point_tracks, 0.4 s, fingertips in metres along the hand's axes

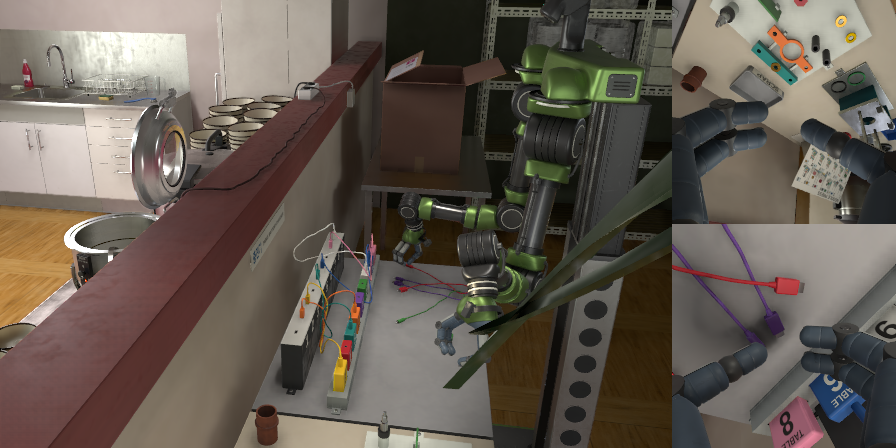R 249 149 2249, -26 94 22, -72 -3 -70, 24, tips 0 -21 130, 12 20 130, -12 20 130. L 241 280 1278, -40 89 22, 52 42 -75, 25, tips 0 21 129, 12 -20 131, -12 -20 130. Base. Camera 1097, 1 -92 -39
0: (413.2, 233.0, 2.222)
1: (407.6, 263.9, 2.264)
2: (399.8, 264.0, 2.233)
3 thumb: (0.000, -0.021, 0.130)
4 index: (0.012, 0.020, 0.130)
5 middle: (-0.012, 0.020, 0.130)
10: (478.4, 309.1, 1.251)
11: (459.1, 365.4, 1.261)
12: (444.9, 352.7, 1.294)
13 thumb: (0.000, 0.021, 0.129)
14 index: (0.012, -0.020, 0.131)
15 middle: (-0.012, -0.020, 0.130)
base: (0.000, 0.000, 0.000)

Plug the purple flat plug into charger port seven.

0: (401.0, 248.0, 2.228)
1: (401.6, 275.8, 2.289)
2: (396.3, 280.3, 2.254)
10: (478.1, 309.1, 1.251)
11: (458.8, 365.4, 1.261)
12: (444.6, 352.7, 1.294)
